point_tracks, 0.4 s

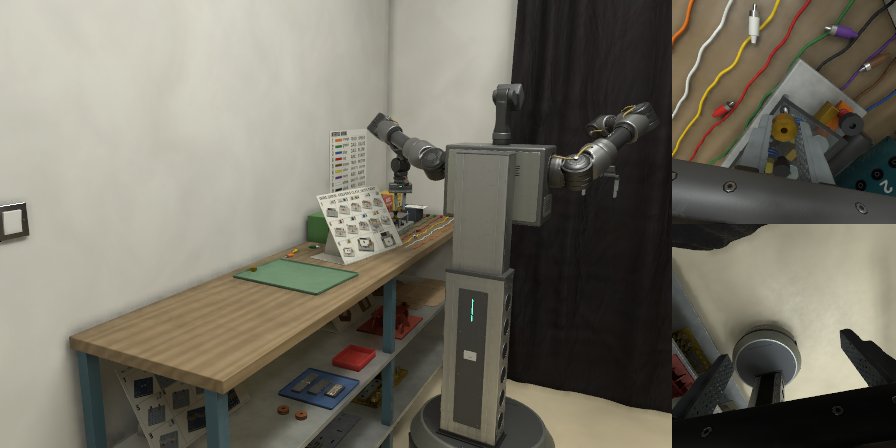R 1111 -129 2341, 0 98 20, 84 11 -53, 110. L 313 -81 2716, 1 98 21, -100 0 2, 25. Base. Camera 612, 0 -98 -20
0: (600.8, 163.9, 2.317)
1: (581.5, 191.2, 2.376)
2: (615.2, 193.6, 2.307)
10: (399.4, 182.1, 2.691)
11: (394.4, 206.4, 2.717)
12: (403.5, 206.4, 2.716)
base: (0.000, 0.000, 0.000)

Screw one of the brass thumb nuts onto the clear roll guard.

0: (600.9, 164.0, 2.317)
1: (581.6, 191.2, 2.376)
2: (615.2, 193.6, 2.307)
10: (399.1, 186.0, 2.696)
11: (396.6, 210.3, 2.720)
12: (400.7, 210.3, 2.720)
